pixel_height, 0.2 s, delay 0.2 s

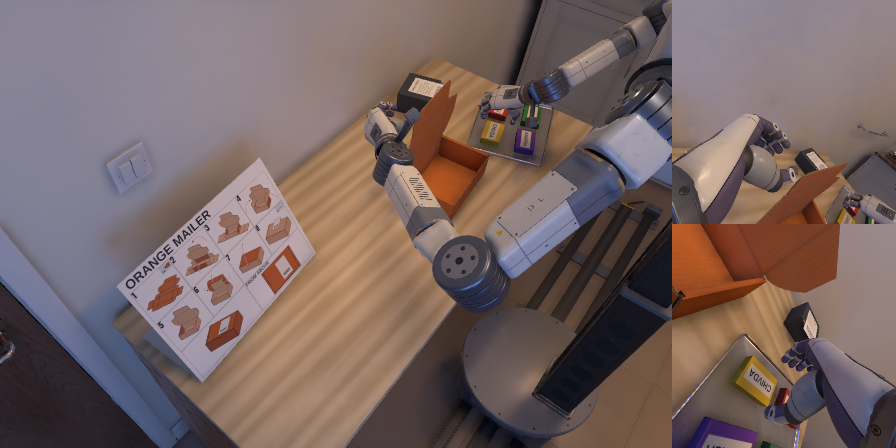R 485 1020 1211, 14 93 35, -92 0 39, 71, tips 15 4 124, 21 89 125, 4 90 126, -12 90 122, -28 92 108. L 147 792 949, 55 39 74, 76 13 -64, 29, tips 15 -25 125, 21 -69 125, 4 -69 125, -13 -70 122, -27 -72 109. Base. Camera 1103, 0 78 62, 100 0 0

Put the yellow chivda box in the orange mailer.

R496122065500500500499t500499500i500500500m500500500r500500500l500500500 L398115311500500500501t500500500i500500500m500501500l500500500 B500500500
